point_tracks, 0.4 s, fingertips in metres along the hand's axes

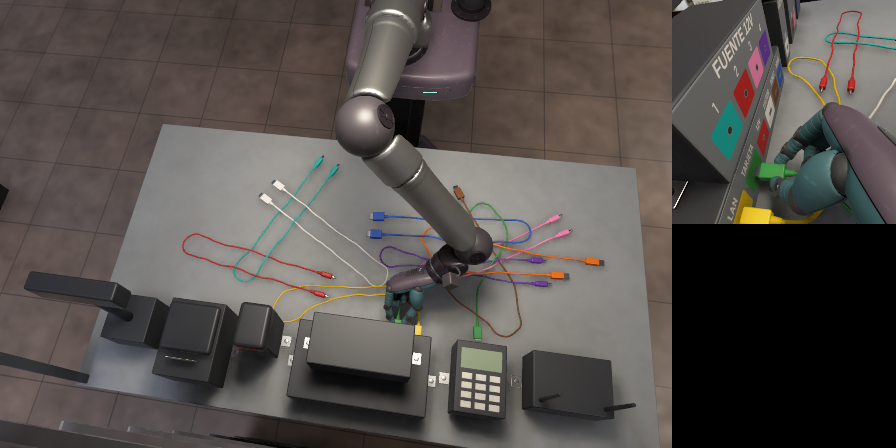R 134 209 1112, -14 91 40, -95 -24 22, 4, tips 11 33 124, 16 57 126, 7 45 63, -11 43 56, -22 41 51. Base. Camera 1950, -7 -40 -91
0: (407.0, 271.3, 1.065)
1: (401.8, 320.8, 1.110)
2: (391.1, 317.8, 1.115)
3 thumb: (0.011, 0.033, 0.124)
4 index: (0.016, 0.057, 0.126)
5 middle: (0.007, 0.045, 0.063)
6 ring: (-0.011, 0.043, 0.056)
7 little: (-0.022, 0.041, 0.051)
base: (0.000, 0.000, 0.000)

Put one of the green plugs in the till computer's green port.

0: (406.3, 276.4, 1.061)
1: (402.1, 325.8, 1.106)
2: (393.1, 323.4, 1.111)
3 thumb: (0.019, 0.066, 0.109)
4 index: (0.023, 0.024, 0.107)
5 middle: (0.007, 0.044, 0.062)
6 ring: (-0.010, 0.043, 0.056)
